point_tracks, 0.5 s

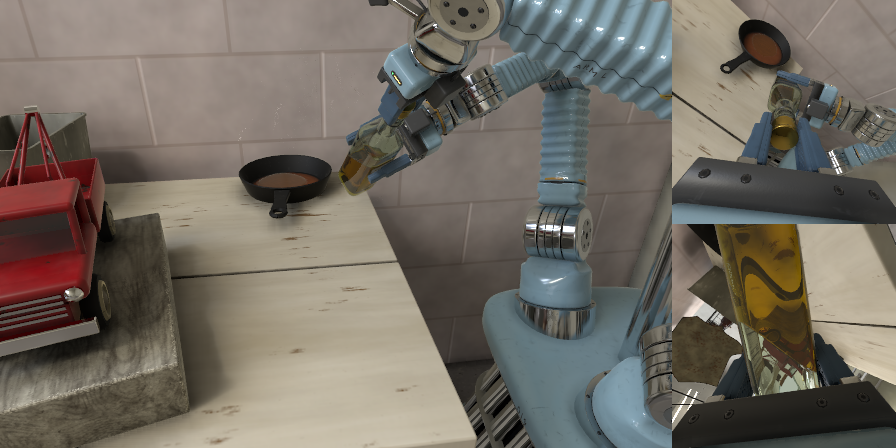R 48 -113 765, -87 49 1, 48 87 -13, 66. L 86 -158 603, -17 22 96, 81 -52 26, 31. Camera 1132, -1 -88 -47
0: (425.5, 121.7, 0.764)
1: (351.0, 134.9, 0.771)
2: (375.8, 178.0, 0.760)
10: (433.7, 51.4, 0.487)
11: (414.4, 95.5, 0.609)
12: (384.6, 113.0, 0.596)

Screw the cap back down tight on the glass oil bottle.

0: (426.0, 121.7, 0.763)
1: (352.6, 136.5, 0.769)
2: (374.1, 175.0, 0.760)
10: (426.8, 61.6, 0.508)
11: (401.5, 108.0, 0.626)
12: (389.5, 113.5, 0.621)
